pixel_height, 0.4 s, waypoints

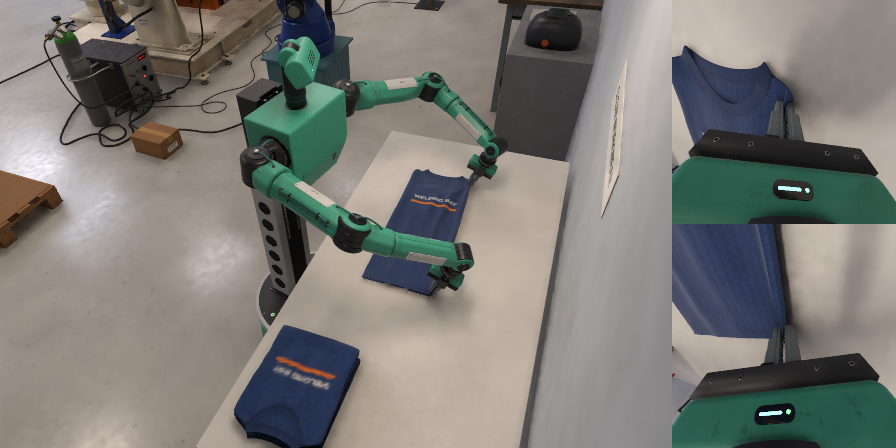R 247 1400 1126, -34 93 15, 85 37 -38, 4. L 487 1402 1705, -33 93 16, 85 37 -38, 4. Base. Camera 1429, -5 69 73, 100 7 0

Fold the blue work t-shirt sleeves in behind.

R434289027499500499502 L472181025500501499501
